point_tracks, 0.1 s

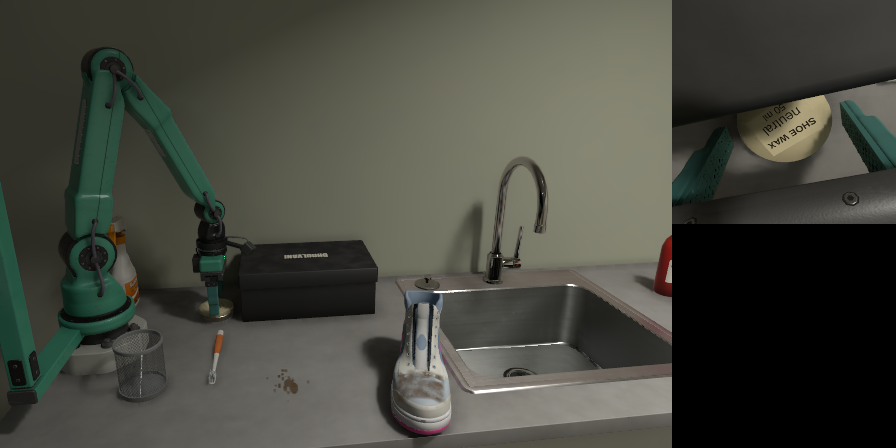R -280 179 1117, 0 95 30, 13 29 -95, 89. Camera 542, 0 -95 -30
0: (211.9, 251.2, 1.082)
1: (217.9, 289.1, 1.169)
2: (213.1, 310.0, 1.066)

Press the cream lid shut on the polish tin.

0: (211.8, 248.4, 1.079)
1: (216.6, 290.3, 1.147)
2: (213.5, 303.3, 1.081)
